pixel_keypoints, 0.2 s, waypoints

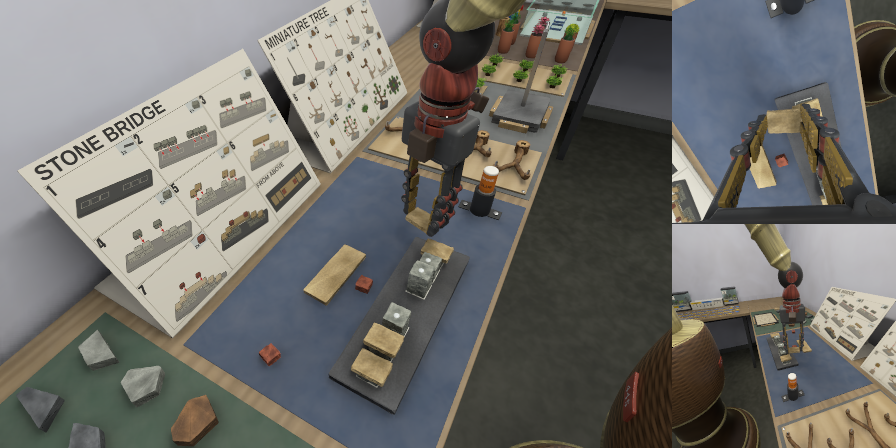R 144 -21 659, 2 71 71, 68 50 -53, 45. Base. Camera 545, -4 -72 -70

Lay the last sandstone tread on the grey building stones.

R607412440577494441612517453 B500500500
